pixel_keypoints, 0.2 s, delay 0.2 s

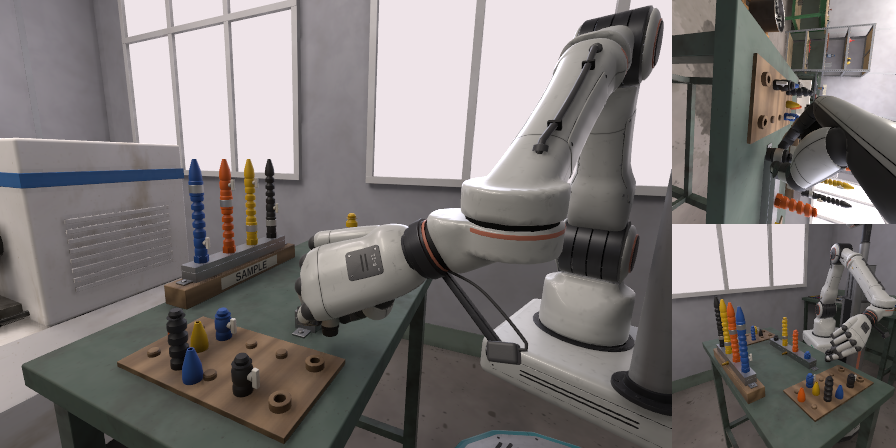R -9 138 489, -17 48 86, -98 3 -21, 10, tips 22 44 176, 22 87 179, 9 64 89, -14 61 80, -31 59 73. Base. Camera 1108, 1 -98 -20

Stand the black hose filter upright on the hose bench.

R509608503499641501486642505t501515496i502487496m500500500r500500500l501500500 B500500500
